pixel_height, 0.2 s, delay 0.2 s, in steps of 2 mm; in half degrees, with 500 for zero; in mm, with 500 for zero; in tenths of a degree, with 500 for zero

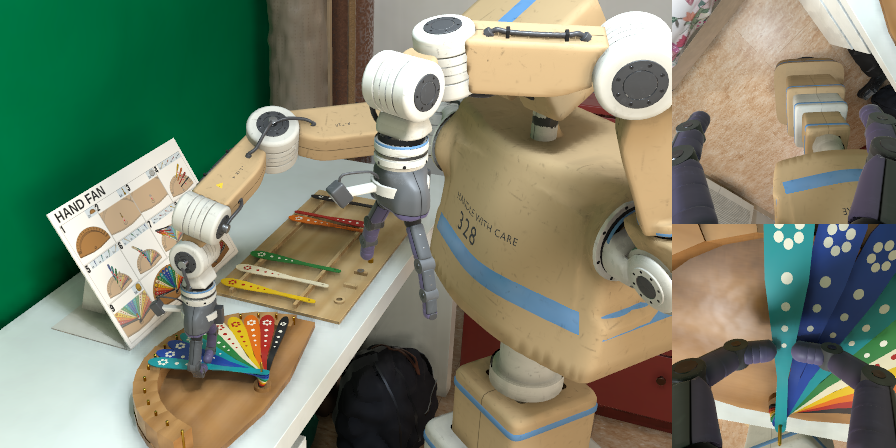R -235 912 1206, 0 100 0, 16 0 99, 11, tips 0 -14 129, 0 13 130. L 71 510 852, 0 100 0, -44 0 90, 126, tips 0 75 146, 0 -74 147. Base. Camera 1678, 0 46 89, 100 0 0

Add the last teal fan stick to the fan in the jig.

R205367383500500500504t500497500i500503500 L396276584 B500500500
